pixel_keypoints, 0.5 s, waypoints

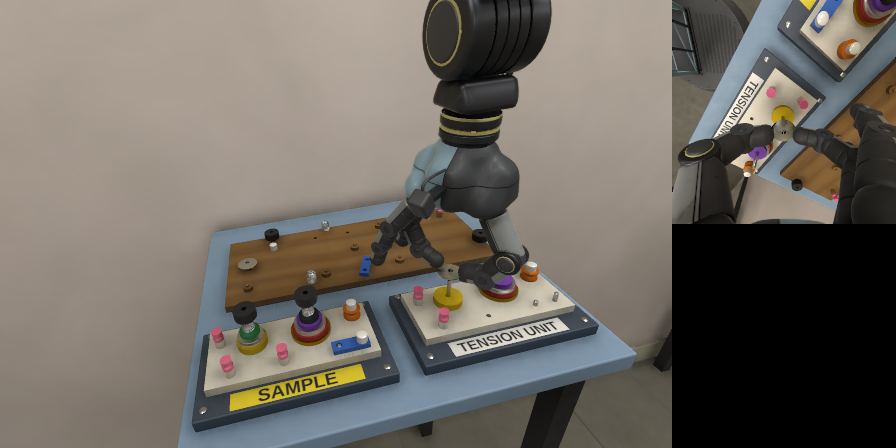R 148 60 475, 6 85 52, -72 -33 62, 22, tips 0 -24 158, 30 95 177, 0 21 160, -30 95 176. Base. Camera 382, -8 -86 -50

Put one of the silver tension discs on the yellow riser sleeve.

R623447505621577514603565495t500505498i500500499m500492497r500500500
